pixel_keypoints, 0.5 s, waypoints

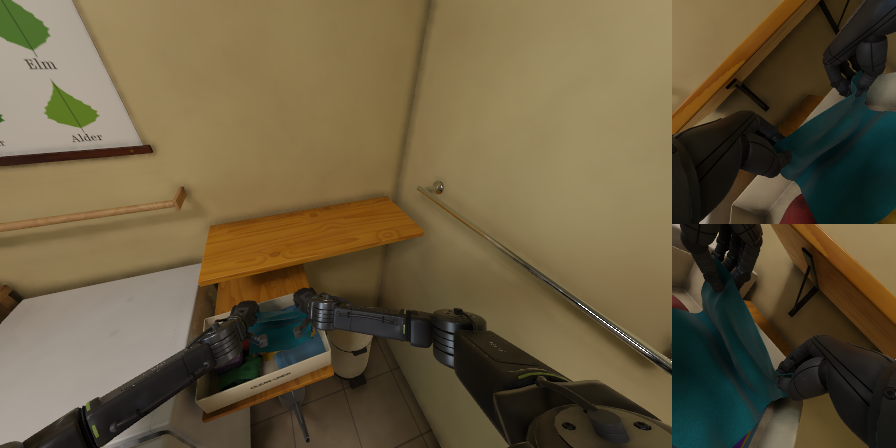R -116 276 738, -17 64 75, -55 -69 47, 0, tips 13 40 102, 18 47 105, 3 46 104, -11 42 102, -24 44 92. L -244 287 678, -2 62 79, 9 78 -62, 0, tips 13 -42 101, 17 -49 105, 4 -46 104, -11 -44 102, -23 -45 92. Base. Head -20 35. Camera 751, 0 -81 -58

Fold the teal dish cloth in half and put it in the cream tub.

R468614487468638489465630489t503514493i499488495m500496498r500500500l500501500 L408638481421660487421649486t502489495i499513495m500503499r500499500 B500500500
